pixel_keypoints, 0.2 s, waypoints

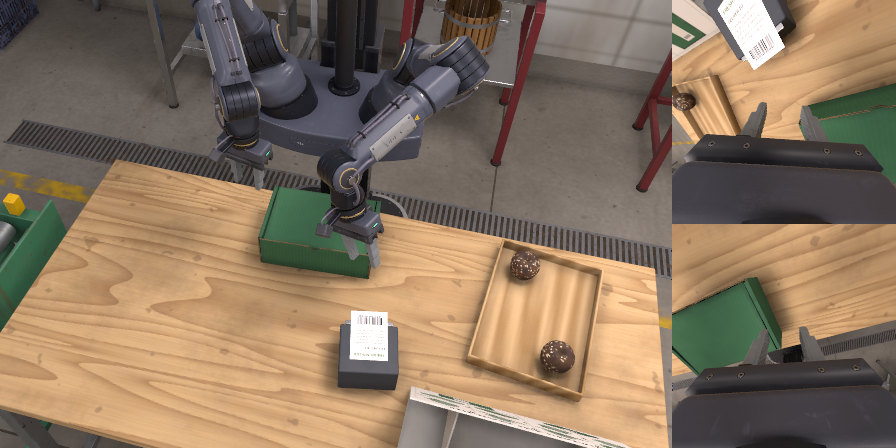R -196 -99 1455, -2 64 77, -90 -35 27, 44. L 59 69 1363, 24 76 61, -74 -26 62, 49. Base. Camera 1246, 2 -64 -77

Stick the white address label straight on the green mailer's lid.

R392365504411427508384420501 L493504492501566488521582481 B500500500
